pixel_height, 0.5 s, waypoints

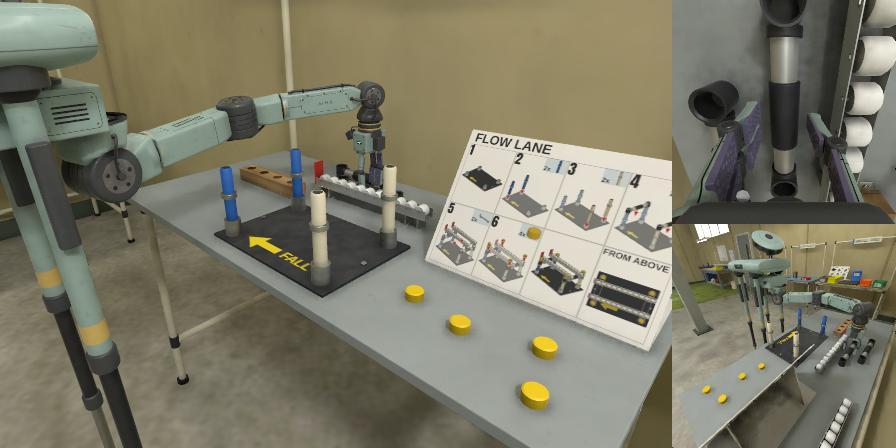R 88 433 1244, 0 100 0, -72 0 -70, 48. Base. Camera 485, -1 42 91, 100 2 0

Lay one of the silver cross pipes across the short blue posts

R368189023500500500500
